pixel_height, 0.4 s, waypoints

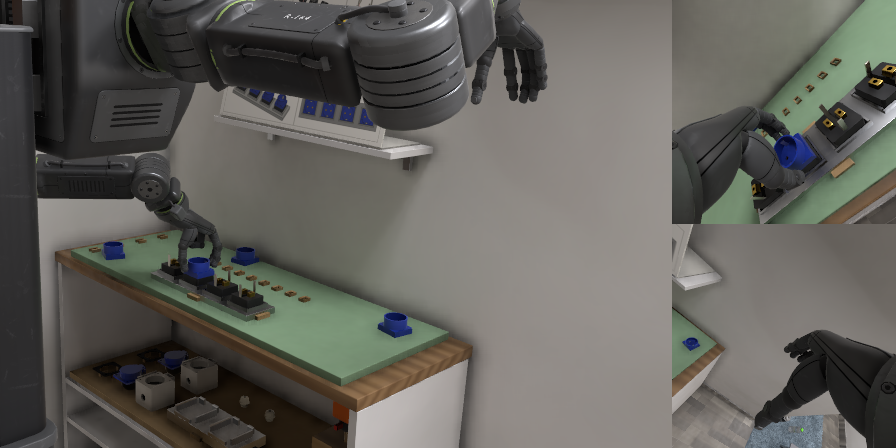R 214 95 1028, 0 100 0, 68 0 74, 81, tips 13 -10 103, 18 89 104, 3 90 105, -11 90 102, -24 88 86. L -234 483 1437, -1 100 2, -72 0 -69, 49, tips 13 -8 104, 20 -70 105, 6 -70 105, -9 -34 54, -18 -33 49. Base. Camera 550, 2 26 97, 100 -6 0

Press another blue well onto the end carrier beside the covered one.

R497094455 L199252087500497500501t500500500m500500500r500500500l500500500 B500500500
